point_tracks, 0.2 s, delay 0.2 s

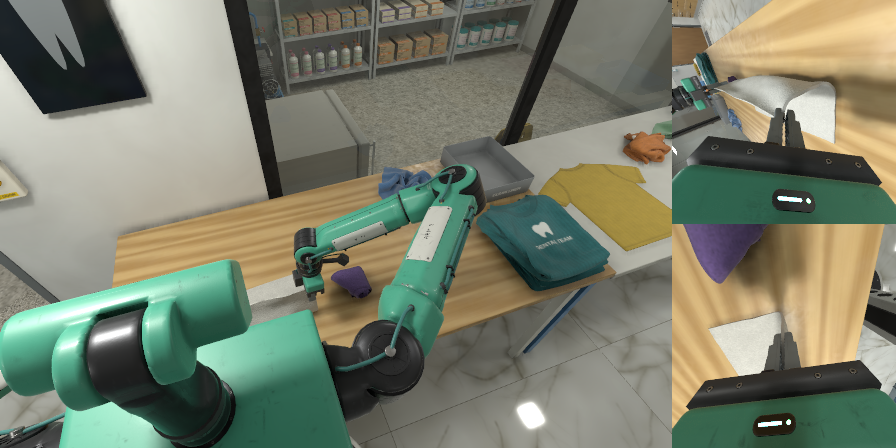R -71 205 1011, -1 72 69, 33 65 -68, 3. L -445 288 911, 73 26 63, -67 43 60, 5. Base. Camera 990, -2 -67 -74
0: (308.7, 267.9, 0.928)
1: (309.3, 291.2, 1.018)
2: (311.6, 297.6, 1.003)
10: (111.2, 330.8, 0.836)
11: (161.8, 334.9, 0.919)
12: (165.5, 332.6, 0.904)
base: (0.000, 0.000, 0.000)

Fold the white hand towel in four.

0: (303.4, 254.9, 0.964)
1: (306.7, 283.3, 1.043)
2: (308.9, 288.7, 1.025)
10: (114.7, 318.5, 0.864)
11: (162.9, 326.5, 0.944)
12: (166.8, 323.2, 0.929)
